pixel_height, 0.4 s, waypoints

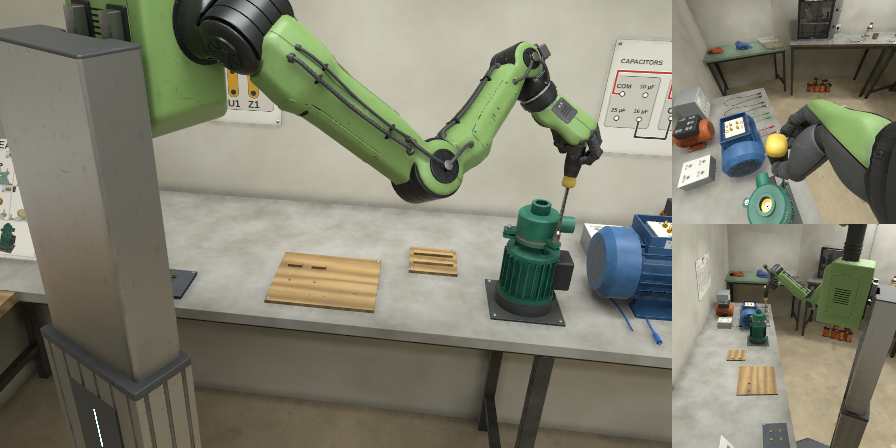R 463 386 1065, 32 84 45, 71 10 -70, 29, tips 14 24 124, 24 69 126, 6 68 124, -10 43 56. Base. Camera 767, 1 46 89, 100 -2 0

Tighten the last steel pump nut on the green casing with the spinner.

R575149382457452531504t500499500i500502500m500502500r500498504 B500500500
